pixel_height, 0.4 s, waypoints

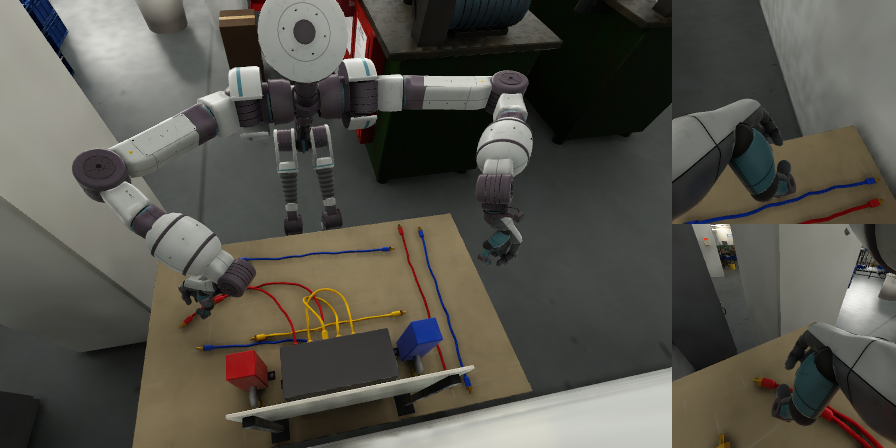R -429 1025 352, -33 86 -39, -77 -1 63, 16, tips 24 32 133, 25 84 135, 9 54 93. L 498 868 443, -26 80 -55, -89 -41 -18, 16, tips 24 -32 134, 25 -84 135, 9 -55 93. Base. Camera 1069, 2 83 56, 100 -3 0

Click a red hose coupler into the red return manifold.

R187317015500499500501t500500500i500501500m499500500 L491264201500500500501t500501500i500500500m500500500 B500500500
